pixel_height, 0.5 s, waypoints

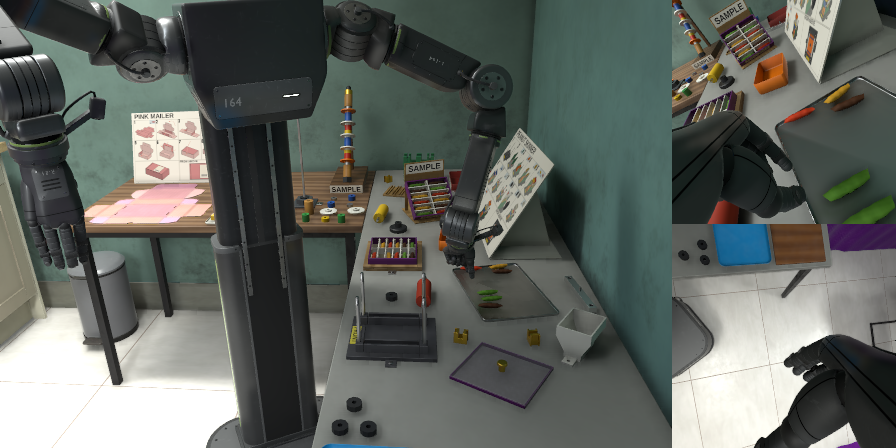R -377 271 710, -37 71 60, 37 71 -60, 81, tips 13 -10 103, 18 89 104, 3 90 105, -11 90 102, -24 88 86. L 290 647 1247, 25 97 2, 10 -1 -99, 8, tips 12 -24 105, 13 -55 106, 6 -36 62, -9 -34 55, -18 -33 50. Base. Camera 716, -2 37 93, 100 6 0

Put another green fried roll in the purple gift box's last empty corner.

R068226445 L471280043501503499501t500499500i499501500m500500500r500500499l500500500 B500500500
